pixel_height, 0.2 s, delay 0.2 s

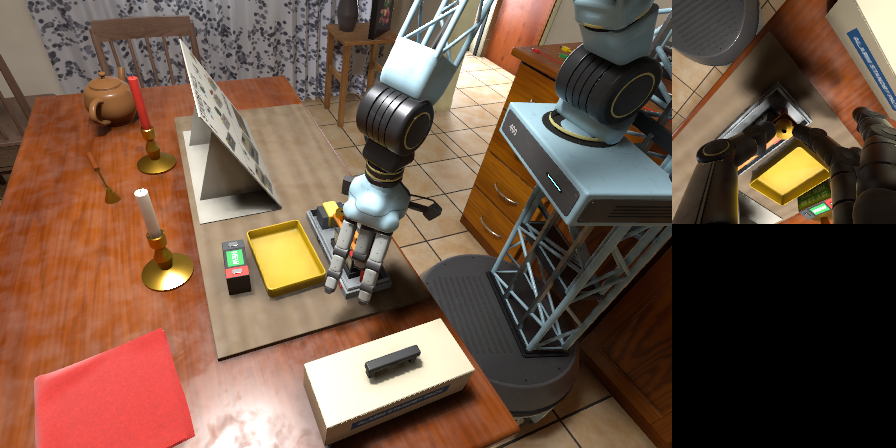R 98 542 509, -1 100 1, -41 0 -91, 20, tips 0 -23 175, 30 98 175, 0 21 177, -30 105 172. Camera 648, 5 68 73, 100 -7 0

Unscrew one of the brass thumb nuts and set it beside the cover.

R367251106500399499485t500513495i500497502m500481493r500502498
